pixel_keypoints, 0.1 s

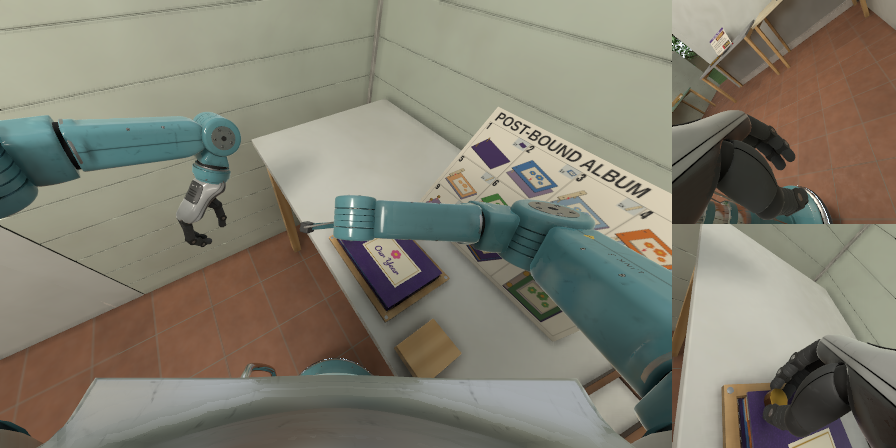R 36 17 576, 0 58 82, 21 -80 56, 16, tips 16 31 124, 24 62 125, 6 63 125. L -287 14 523, 0 59 81, 52 -69 50, 33, tips 15 -23 124, 24 -70 125, 7 -71 126. Base. Head 0 54. Camera 1361, 0 -58 -81

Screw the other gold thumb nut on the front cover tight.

R517461503514513509515503495t500522492i498492498m500490496 L349455501385497497369518504t500500500i500500500m500500500 B500500500
